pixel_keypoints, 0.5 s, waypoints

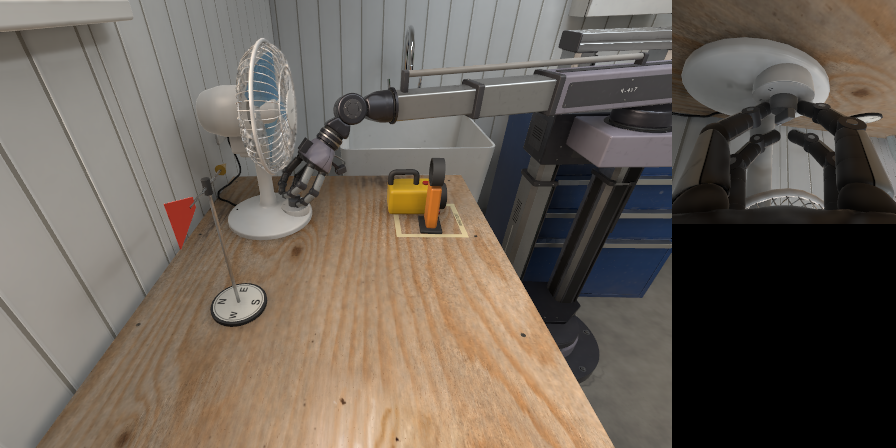R -111 -69 821, -58 80 13, 48 47 -74, 25, tips 18 -20 146, 18 21 146, -18 12 143, -18 -12 143. Camera 1314, -4 -83 -55

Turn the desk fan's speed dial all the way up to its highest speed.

R485398485452452497455460507t500509498i500488497m500497499r500504499
